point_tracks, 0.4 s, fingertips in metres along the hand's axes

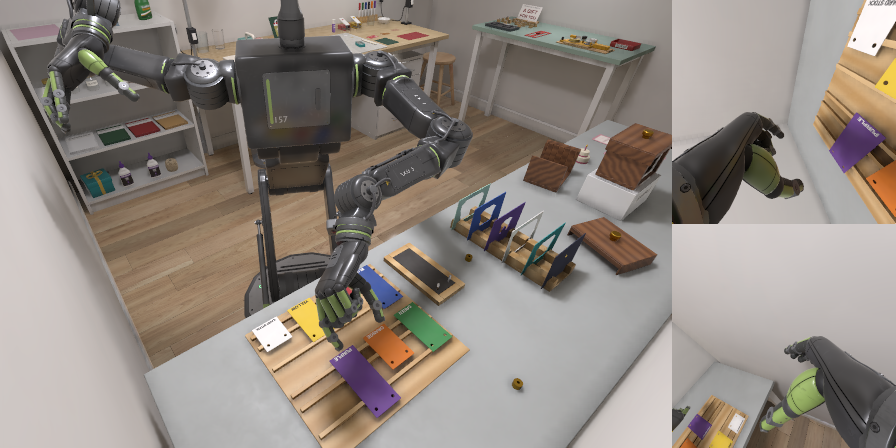R -407 -202 675, 56 83 0, -71 49 -50, 96, tips 15 -12 123, 21 106 124, 4 106 125, -13 107 122, -28 104 102. L 36 170 639, 45 89 -3, 80 -38 47, 48, tips 15 -4 124, 15 -90 125, 6 -44 74, -10 -40 66, -22 -39 60. Base. Camera 683, 1 -77 -63
0: (58.4, 47.8, 0.674)
1: (130.8, 94.6, 0.704)
2: (62.1, 117.7, 0.646)
3 thumb: (0.015, -0.012, 0.123)
4 index: (0.021, 0.106, 0.124)
5 middle: (0.004, 0.106, 0.125)
6 ring: (-0.013, 0.107, 0.122)
7 little: (-0.028, 0.104, 0.102)
10: (324.2, 261.3, 0.642)
11: (372.8, 317.0, 0.655)
12: (340.7, 338.3, 0.623)
13 thumb: (0.015, -0.004, 0.124)
14 index: (0.015, -0.090, 0.125)
15 middle: (0.006, -0.044, 0.074)
16 ring: (-0.010, -0.040, 0.066)
17 little: (-0.022, -0.039, 0.060)
base: (0.000, 0.000, 0.000)

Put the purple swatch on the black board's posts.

0: (59.6, 48.9, 0.670)
1: (132.4, 95.9, 0.700)
2: (63.4, 119.3, 0.642)
10: (326.6, 264.1, 0.641)
11: (375.0, 320.0, 0.654)
12: (342.8, 341.4, 0.622)
13 thumb: (0.015, -0.003, 0.124)
14 index: (0.015, -0.089, 0.125)
15 middle: (0.006, -0.044, 0.075)
16 ring: (-0.010, -0.040, 0.067)
17 little: (-0.021, -0.039, 0.060)
base: (0.001, 0.001, 0.001)
